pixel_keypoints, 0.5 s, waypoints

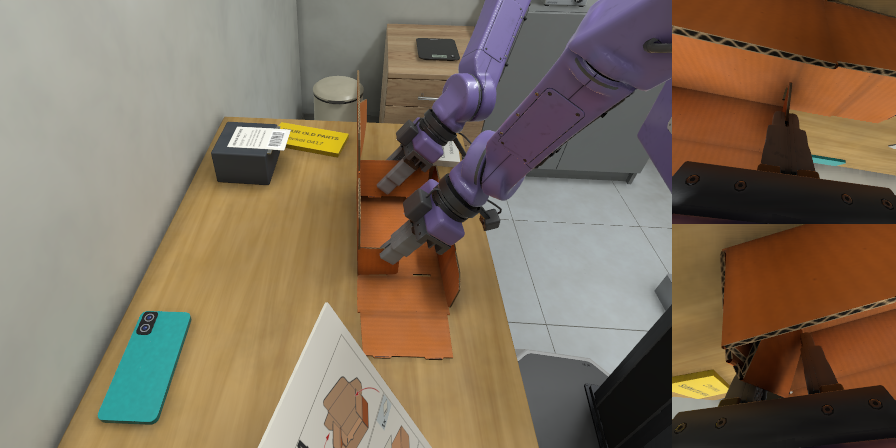R 95 -86 854, -62 62 48, -3 60 -80, 36. L 86 45 694, -59 58 56, 0 69 -72, 2. Base. Camera 566, 0 -73 -69

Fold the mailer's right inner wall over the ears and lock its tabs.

R591377505544423507545444528 L608473504554549506553536502 B500500500
